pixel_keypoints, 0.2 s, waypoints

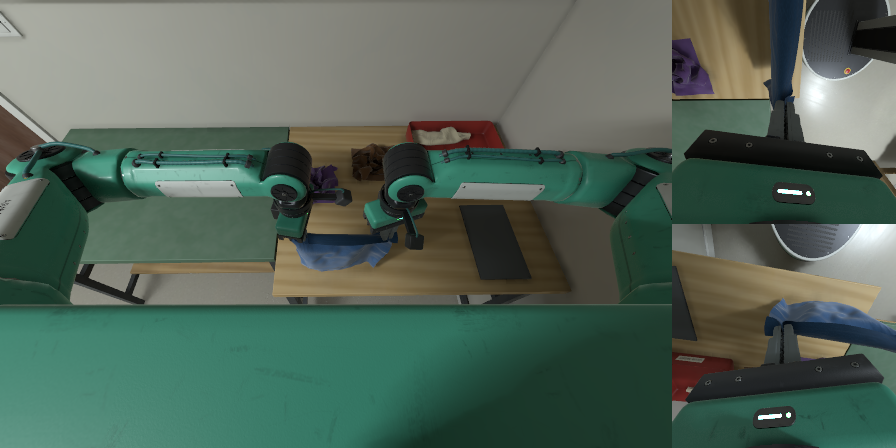R 115 22 598, 1 49 87, -94 30 -15, 3. L -78 23 595, -1 50 87, -17 85 -49, 3. Base. Head 0 60. Camera 814, 0 -50 -87

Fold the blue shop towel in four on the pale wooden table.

R558470528555510524543516523 L459471529464522521467506526 B500500500 E500500
